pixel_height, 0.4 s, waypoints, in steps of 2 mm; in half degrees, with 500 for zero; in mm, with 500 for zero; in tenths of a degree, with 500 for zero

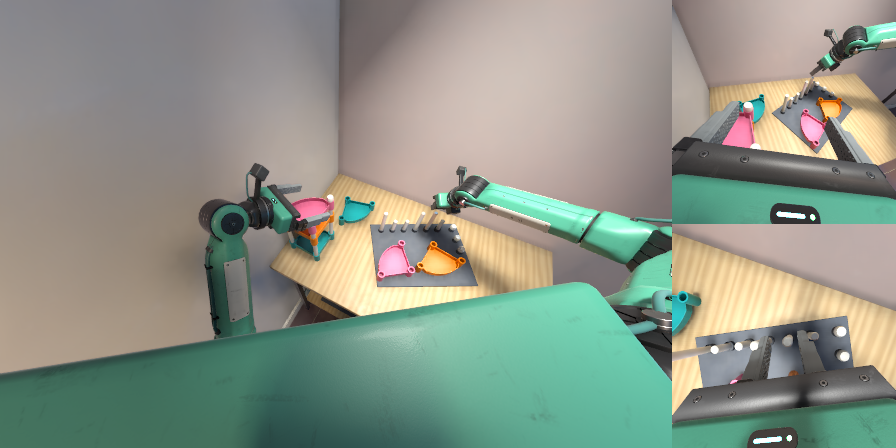R 396 675 537, 0 90 44, 100 -1 3, 34. L -66 436 362, 70 44 57, 63 0 -78, 110. Base. Camera 1651, 0 83 56, 100 0 0

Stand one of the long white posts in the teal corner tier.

R433215458 L309201608500500500500 B500500500
